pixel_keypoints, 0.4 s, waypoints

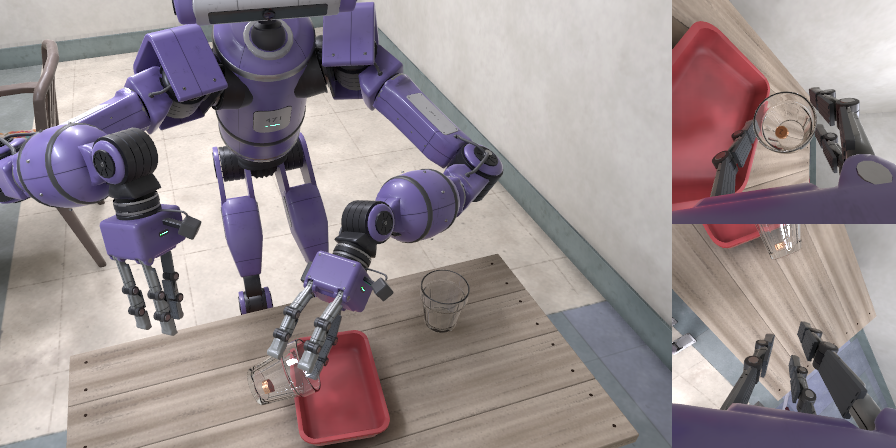R -264 136 912, 12 93 35, -49 36 -80, 30. L -48 209 903, -41 86 -31, -31 -45 -84, 80. Camera 833, -1 -77 -64

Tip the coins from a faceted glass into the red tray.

R311523500341618502316643498 L506599512467686508476711492
